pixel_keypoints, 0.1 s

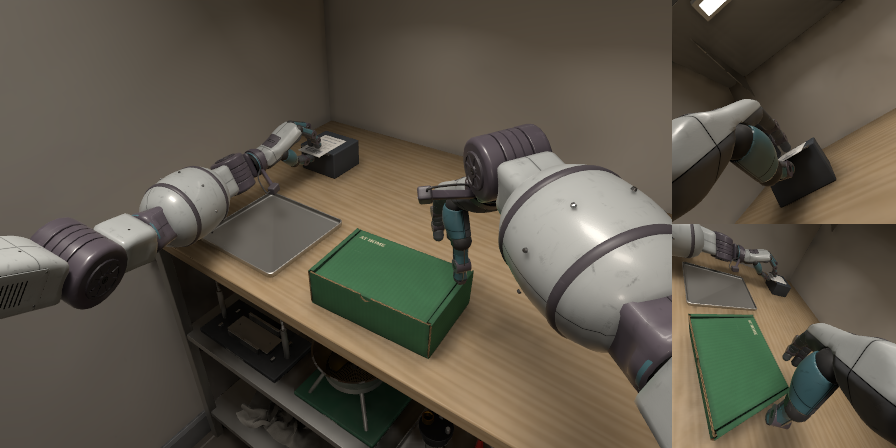R 191 44 827, 6 82 57, -6 -56 82, 90, tips 21 3 154, 30 113 154, 6 113 155. L -65 -196 1318, 54 9 84, -32 94 10, 17, tips 22 -39 153, 30 -76 155, 6 -76 155. Base. Camera 660, -5 -82 -56

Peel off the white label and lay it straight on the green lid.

R619445500622572497605509502t500500500m500499500 L446371498472394498476379499t500496500i500505500m500505500 B500500500
